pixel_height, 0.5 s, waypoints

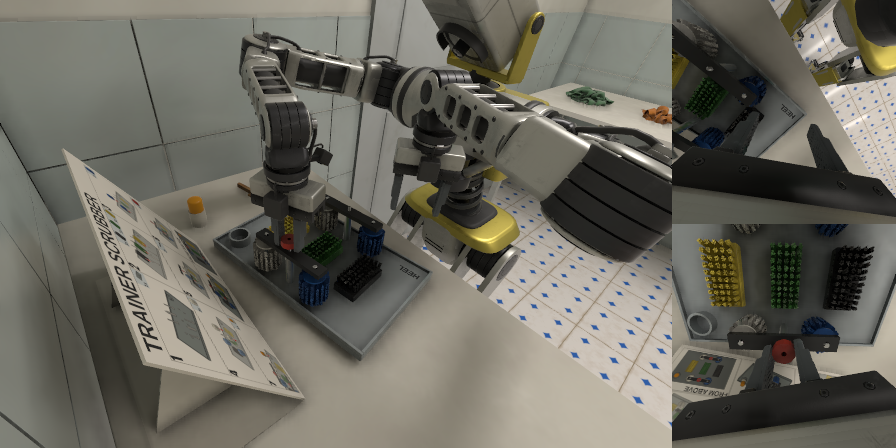R -54 389 444, 1 100 0, 91 -1 -42, 28. L 175 349 518, 0 100 0, 99 0 -17, 68. Base. Camera 511, 4 61 79, 100 -7 0

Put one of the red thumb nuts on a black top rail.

R288242115500512501473 L414205162500499500500 B499500500
